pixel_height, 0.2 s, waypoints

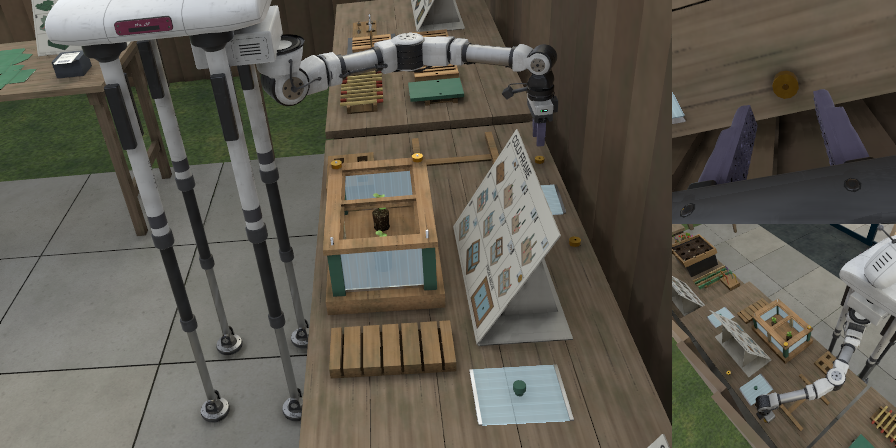R 449 975 1755, 1 100 -1, 4 1 100, 46. Base. Camera 1058, -6 56 82, 99 11 0

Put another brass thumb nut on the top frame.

R541138075500500499500 B500500500
